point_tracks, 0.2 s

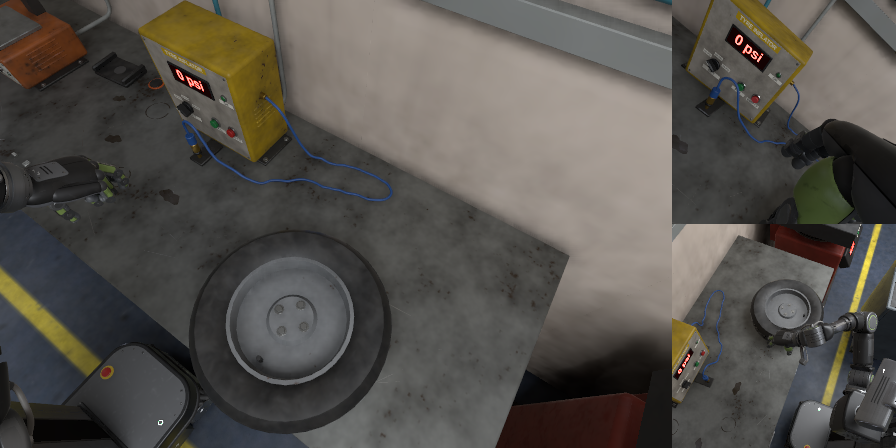R -405 -46 599, -3 44 90, 61 -70 37, 72, tips 16 6 114, 26 94 112, 6 94 114, -12 46 64, -26 44 58. Camera 817, 0 -50 -87
0: (45.1, 151.6, 0.492)
1: (70.4, 214.9, 0.582)
2: (117.6, 178.0, 0.616)
3: (0.016, 0.006, 0.114)
4: (0.026, 0.094, 0.112)
5: (0.006, 0.094, 0.114)
6: (-0.012, 0.046, 0.064)
7: (-0.026, 0.044, 0.058)

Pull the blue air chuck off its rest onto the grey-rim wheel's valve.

0: (68.7, 154.1, 0.525)
1: (91.6, 202.1, 0.627)
2: (128.4, 175.6, 0.649)
3: (0.016, 0.016, 0.114)
4: (0.026, 0.084, 0.114)
5: (0.007, 0.084, 0.114)
